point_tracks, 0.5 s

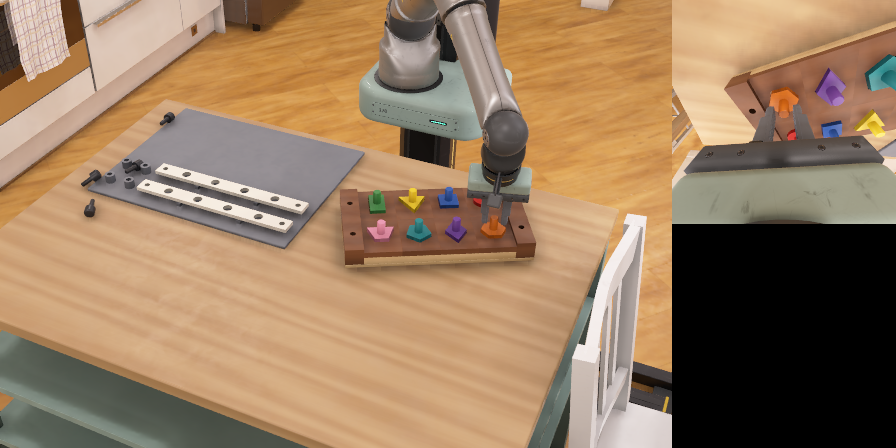R 301 -14 1713, 5 63 78, -99 -9 14, 25. Camera 1098, -1 -80 -60
0: (499.2, 173.0, 1.620)
1: (505.8, 216.6, 1.710)
2: (481.8, 214.4, 1.716)

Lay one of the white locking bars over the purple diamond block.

0: (485.2, 149.9, 1.599)
1: (497.5, 197.4, 1.685)
2: (463.4, 191.9, 1.698)
